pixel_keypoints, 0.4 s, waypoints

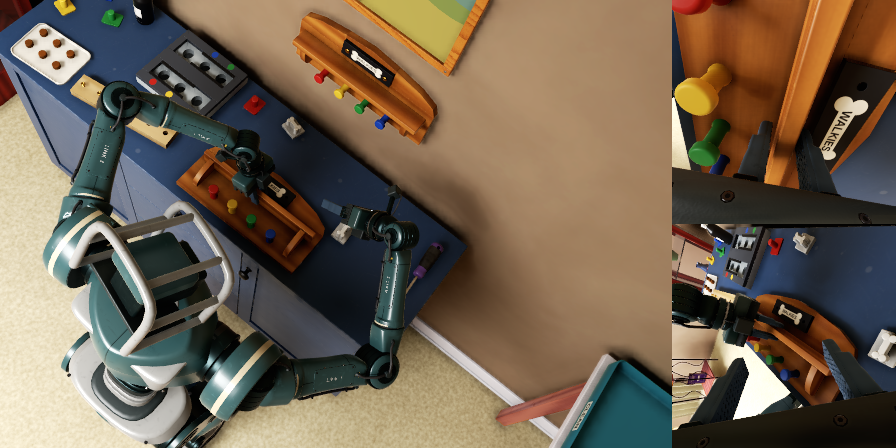R 8 -40 1610, -65 -31 70, 69 15 71, 75. L -203 -76 1775, 5 53 84, 60 -69 40, 25. Base. Camera 1671, 16 -38 -91

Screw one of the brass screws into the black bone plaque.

R537497500489470500516479500 L413398479425432481415449480 B500501500
